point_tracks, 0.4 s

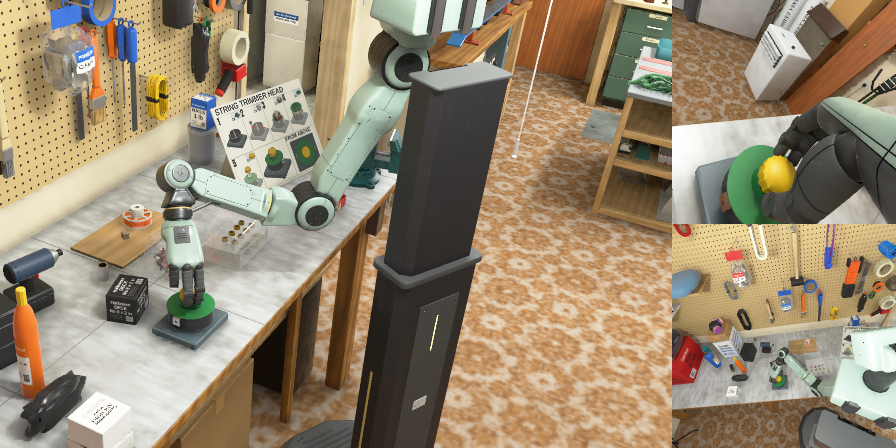R -330 152 1713, -9 86 50, 28 51 -82, 45, tips 20 23 149, 31 87 150, 8 87 150, -13 51 69. Base. Camera 1128, 10 -86 -50
0: (189.3, 245.1, 1.653)
1: (187.8, 281.7, 1.739)
2: (191.2, 298.2, 1.686)
3: (0.020, 0.023, 0.149)
4: (0.031, 0.087, 0.150)
5: (0.008, 0.087, 0.150)
6: (-0.013, 0.051, 0.069)
base: (0.000, 0.000, 0.000)

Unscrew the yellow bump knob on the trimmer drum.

0: (189.8, 244.9, 1.654)
1: (197.6, 281.3, 1.744)
2: (181.8, 298.0, 1.684)
3: (0.020, 0.019, 0.149)
4: (0.031, 0.092, 0.150)
5: (0.008, 0.092, 0.150)
6: (-0.014, 0.050, 0.074)
